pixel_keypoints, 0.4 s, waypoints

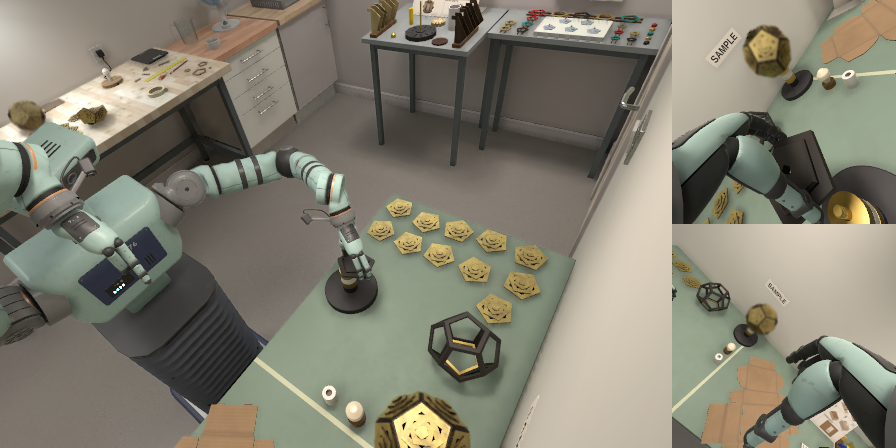R -333 68 598, 16 67 73, 79 35 -50, 61, tips 13 -11 103, 13 89 104, 5 37 62. L 46 103 928, 14 70 70, -47 -57 67, 81, tips 12 11 103, 18 -81 105, 3 -89 105. Base. Camera 927, -16 -67 -73

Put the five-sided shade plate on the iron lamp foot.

R245486500281546502308578498t500500500i501500500m500500500 L511480523509514517525547526t501491503i499509501m501502500 B500500500
